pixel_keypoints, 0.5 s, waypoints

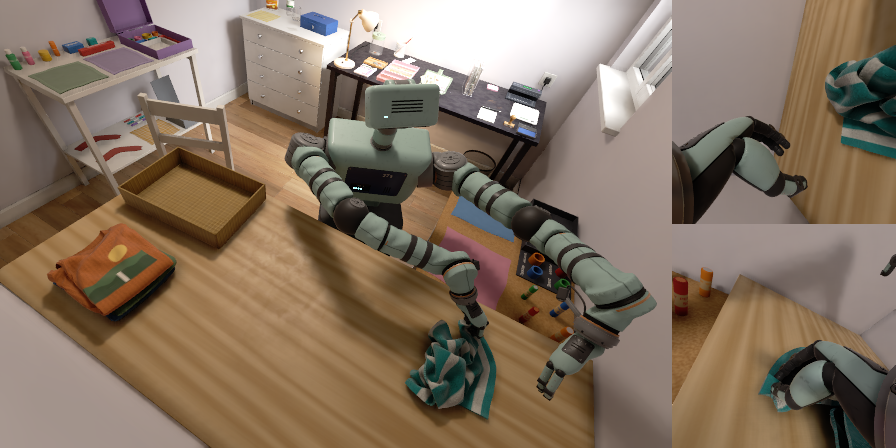R 363 273 862, 6 58 81, 49 69 -53, 3, tips 14 35 102, 17 50 104, 4 51 102. L 416 303 608, 7 84 53, 82 -35 44, 40, tips 13 -13 105, 18 -66 105, 4 -65 105. Base. Camera 794, 12 -65 -75

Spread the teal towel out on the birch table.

R645622497629642496633649501t502518491i499485494m500495500 L734675500t500500500i500499500m500500500 B500500500
